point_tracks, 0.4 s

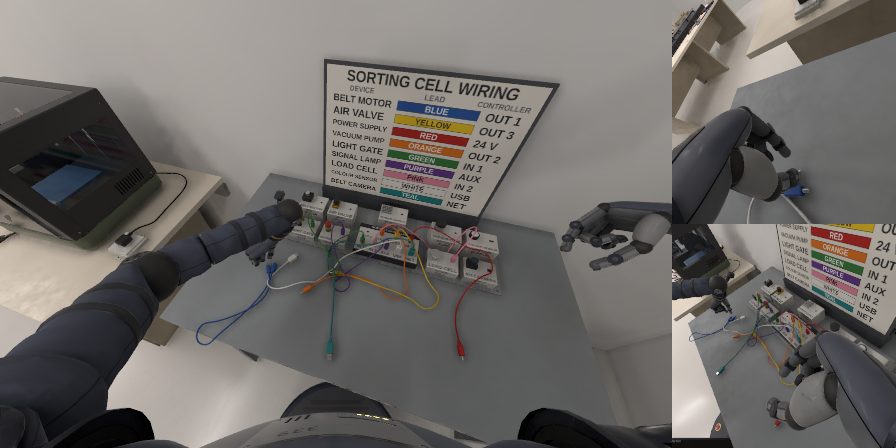R 411 49 398, -64 73 24, -36 -55 75, 16, tips 15 25 124, 15 69 125, 7 44 75, -10 40 66, -22 39 59. L -228 104 759, -1 64 77, 97 -18 16, 6, tips 15 -32 124, 16 -62 125, 6 -43 74, -10 -40 66, -21 -39 59. Base. Head 0 50. Camera 1496, 0 -64 -77
0: (651.4, 197.8, 0.370)
1: (595.3, 259.8, 0.385)
2: (570.7, 245.8, 0.412)
3: (0.015, 0.025, 0.124)
4: (0.015, 0.069, 0.125)
5: (0.007, 0.044, 0.075)
6: (-0.010, 0.040, 0.066)
7: (-0.022, 0.039, 0.059)
10: (253.4, 232.8, 0.667)
11: (267.2, 255.1, 0.761)
12: (258.8, 256.7, 0.757)
13: (0.015, -0.032, 0.124)
14: (0.016, -0.062, 0.125)
15: (0.006, -0.043, 0.074)
16: (-0.010, -0.040, 0.066)
17: (-0.021, -0.039, 0.059)
base: (0.000, 0.000, 0.000)
head: (0.000, 0.881)

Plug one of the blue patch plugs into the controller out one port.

0: (651.4, 197.6, 0.369)
1: (595.3, 259.7, 0.384)
2: (570.6, 245.6, 0.412)
4: (0.015, 0.068, 0.125)
7: (-0.021, 0.040, 0.058)
10: (253.5, 234.3, 0.672)
11: (267.5, 256.2, 0.766)
12: (259.0, 257.9, 0.762)
16: (-0.010, -0.040, 0.065)
